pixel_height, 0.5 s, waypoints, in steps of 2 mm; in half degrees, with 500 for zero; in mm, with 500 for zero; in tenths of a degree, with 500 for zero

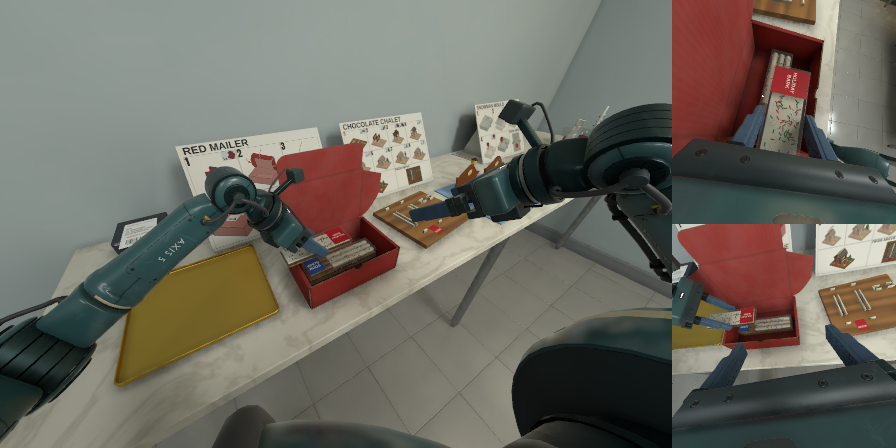R 180 200 335, -44 64 63, 81 -2 59, 110. L -45 321 369, 55 78 31, 51 -1 -86, 54. Base. Camera 1252, 0 59 81, 100 0 0

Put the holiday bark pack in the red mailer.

R439202526500500500500 L341233458501500500492
